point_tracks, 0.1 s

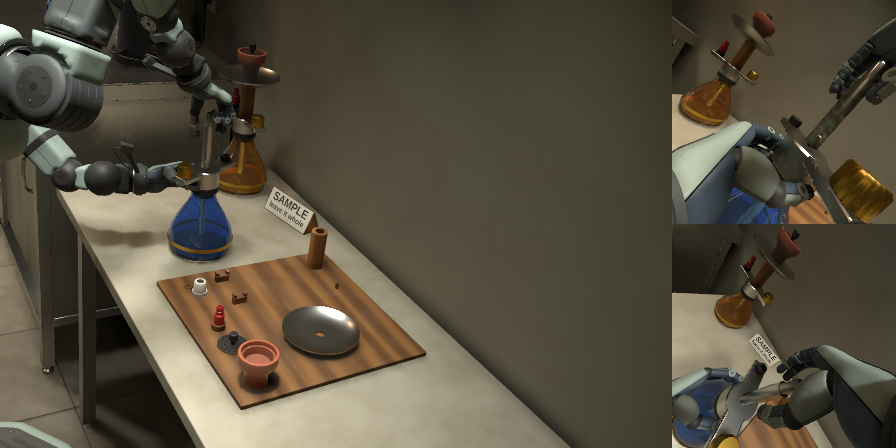R -251 -187 1483, -15 88 46, 71 -23 67, 44, tips 12 11 104, 20 68 105, 5 67 105, -8 34 55. L -271 -87 1536, 91 31 -29, -40 39 -83, 50, tips 13 -7 104, 18 -69 105, 4 -69 105, -10 -67 102. Base. Camera 834, 15 -87 -46
0: (212.5, 70.0, 1.428)
1: (194.6, 131.2, 1.461)
2: (221.2, 126.4, 1.504)
3: (0.012, 0.011, 0.104)
4: (0.020, 0.068, 0.105)
5: (0.005, 0.067, 0.105)
6: (-0.008, 0.034, 0.055)
10: (153.9, 164.2, 1.571)
11: (193.3, 186.7, 1.507)
12: (211.9, 175.1, 1.565)
13: (0.013, -0.007, 0.104)
14: (0.018, -0.069, 0.105)
15: (0.004, -0.069, 0.105)
16: (-0.010, -0.067, 0.102)
base: (0.000, 0.000, 0.000)

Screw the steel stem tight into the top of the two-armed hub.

0: (212.5, 70.3, 1.428)
1: (200.1, 133.7, 1.456)
2: (216.0, 124.5, 1.511)
3: (0.012, 0.010, 0.104)
6: (-0.009, 0.034, 0.055)
10: (153.6, 166.0, 1.572)
11: (195.1, 187.6, 1.515)
12: (209.7, 178.7, 1.561)
13: (0.014, -0.043, 0.094)
14: (0.016, -0.050, 0.102)
15: (0.004, -0.057, 0.102)
16: (-0.010, -0.061, 0.101)
